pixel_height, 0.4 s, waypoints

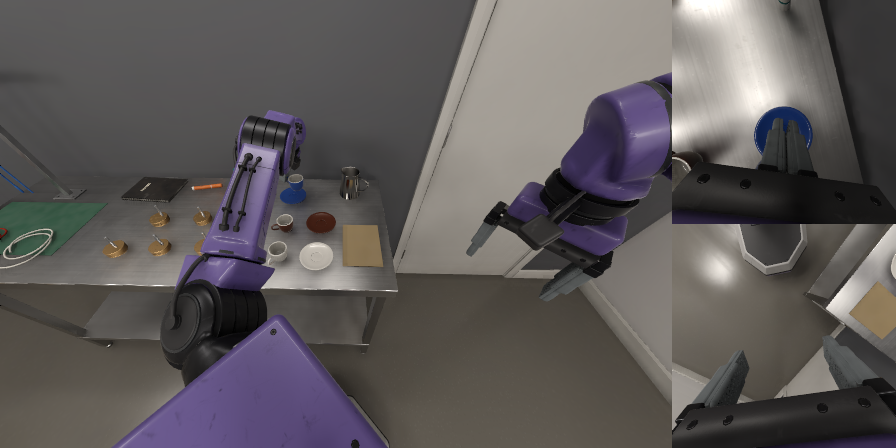R 263 289 186, 0 100 0, -69 0 72, 94. L -202 509 732, -30 94 16, 45 -1 89, 6. Camera 613, 0 73 69, 100 0 0

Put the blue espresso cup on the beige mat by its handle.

R510266324500500500500 L311192110499514500494
